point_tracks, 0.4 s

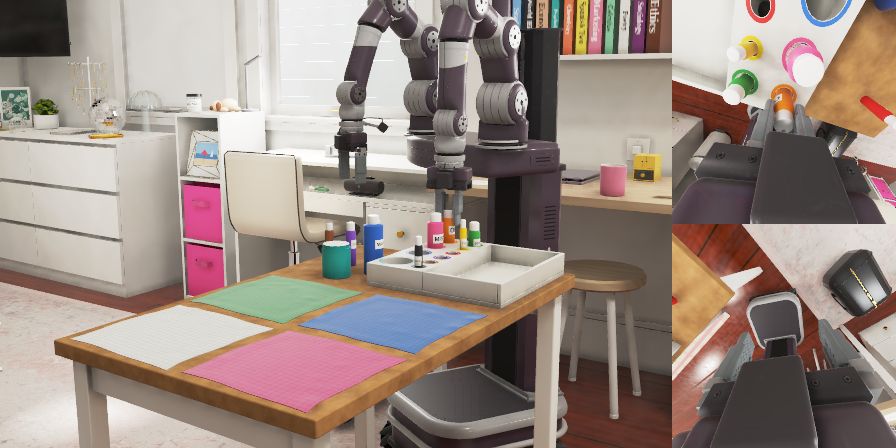R 44 -128 2254, 2 98 19, -40 -17 90, 94. L 262 -10 1931, 1 98 18, -90 -7 44, 28. Base. Camera 465, -2 -98 -19
0: (350.8, 131.6, 2.231)
1: (360.3, 178.4, 2.203)
2: (342.9, 173.5, 2.306)
10: (448.6, 167.3, 1.909)
11: (438.0, 217.9, 1.942)
12: (457.8, 219.4, 1.920)
base: (0.000, 0.000, 0.000)

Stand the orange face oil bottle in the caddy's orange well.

0: (350.9, 131.6, 2.231)
1: (360.3, 178.5, 2.203)
2: (342.9, 173.5, 2.306)
10: (448.3, 176.3, 1.913)
11: (438.2, 226.7, 1.945)
12: (456.9, 228.2, 1.925)
